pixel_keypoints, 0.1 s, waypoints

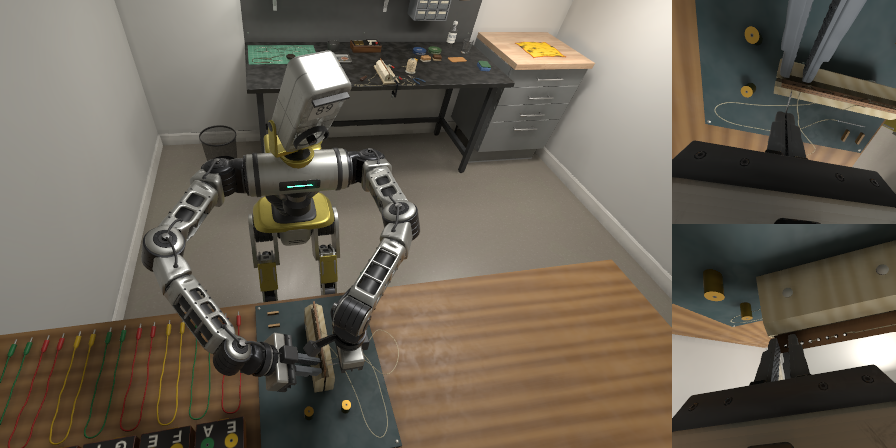R -50 333 859, 77 33 56, -19 -71 67, 14. L 19 323 867, -7 69 72, -19 -72 67, 1. Base. Camera 1808, 7 -69 -72

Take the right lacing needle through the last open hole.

R434702499479721500477700500 L509667499504699496506707502 B500500500
